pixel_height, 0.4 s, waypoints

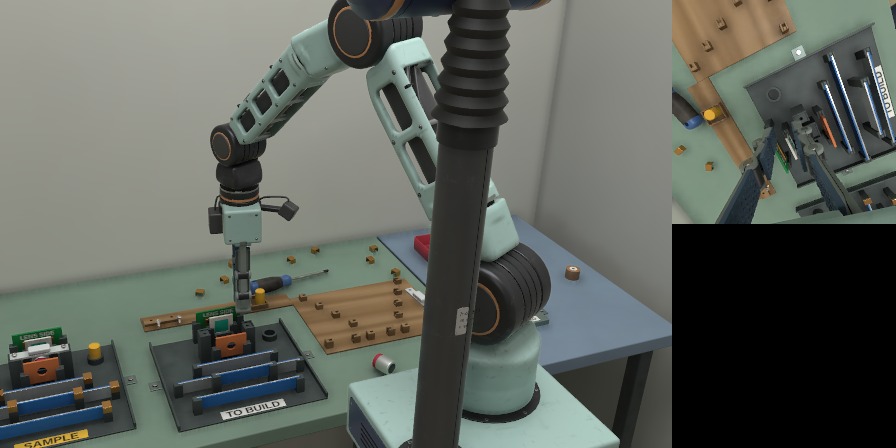R -140 704 1197, 0 100 1, 21 1 -98, 26. Base. Camera 803, 1 43 90, 100 -3 0

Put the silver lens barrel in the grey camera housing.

R304306099500550500512 B499500500
